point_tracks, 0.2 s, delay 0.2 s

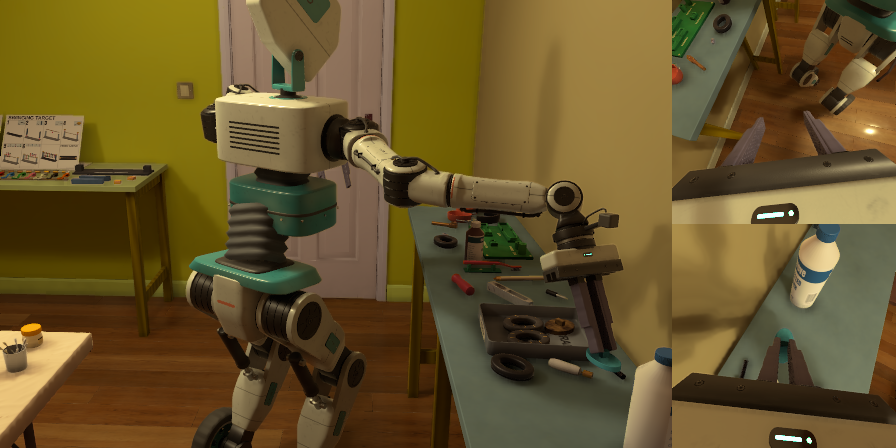R 449 204 1076, 16 95 -26, -96 8 -27, 14. L 2 -132 2147, 19 94 -27, -94 10 -32, 72. Base. Camera 608, 1 -95 -30
0: (583.0, 274.6, 1.107)
1: (609.8, 342.5, 1.080)
2: (592.6, 345.3, 1.071)
10: (328.8, 151.2, 2.180)
11: (322.5, 184.9, 2.132)
12: (348.3, 182.7, 2.162)
base: (0.000, 0.000, 0.000)

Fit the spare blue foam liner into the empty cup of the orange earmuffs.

0: (567.5, 243.3, 1.188)
1: (592.2, 305.6, 1.166)
2: (578.1, 308.1, 1.155)
10: (328.8, 151.4, 2.180)
11: (322.5, 185.0, 2.133)
12: (348.4, 182.8, 2.162)
